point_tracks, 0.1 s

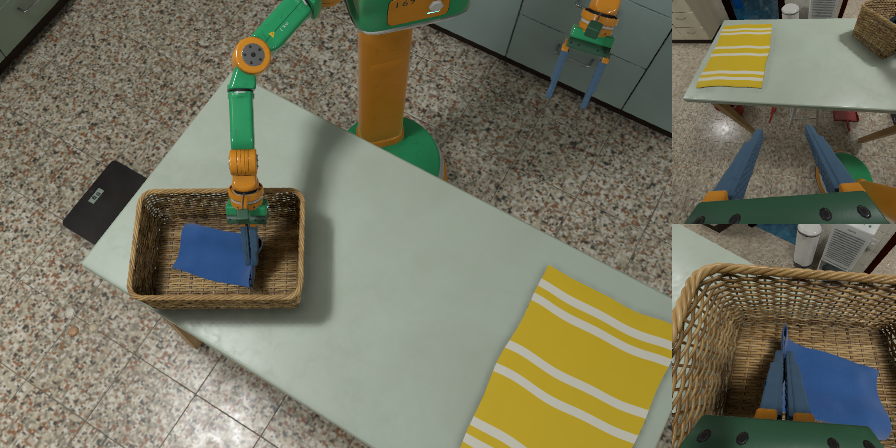R -179 75 1497, 1 86 52, -100 -2 5, 3. L 471 -258 1436, -22 85 48, -93 -34 17, 60. Camera 2274, -3 -39 -92
0: (246.5, 209.1, 1.436)
1: (255.8, 258.3, 1.497)
2: (245.1, 258.0, 1.498)
10: (589.8, 38.6, 1.379)
11: (547.3, 90.1, 1.443)
12: (586.1, 102.2, 1.429)

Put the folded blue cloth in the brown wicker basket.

0: (258.7, 216.7, 1.451)
1: (267.6, 264.3, 1.515)
2: (258.3, 264.1, 1.516)
10: (589.8, 38.8, 1.379)
11: (547.3, 90.3, 1.443)
12: (586.0, 102.4, 1.429)
